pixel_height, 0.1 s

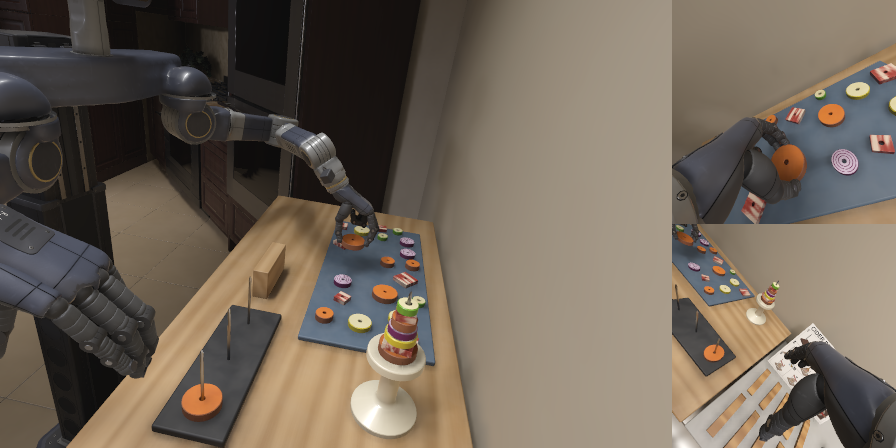R -199 268 270, 0 100 1, 98 0 18, 96, tips 15 -12 123, 21 106 124, 4 106 125, -13 107 122, -28 104 102. L 101 447 895, 0 99 -12, -100 0 -1, 50, tips 15 -13 124, 24 -79 125, 6 -78 125, -10 -40 63, -21 -39 57. Base. Camera 542, 5 42 91, 99 -12 0

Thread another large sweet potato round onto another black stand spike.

R070346273 L347230130500500500485t501489499i499507499m500506499r500500498l501499498 B500500500
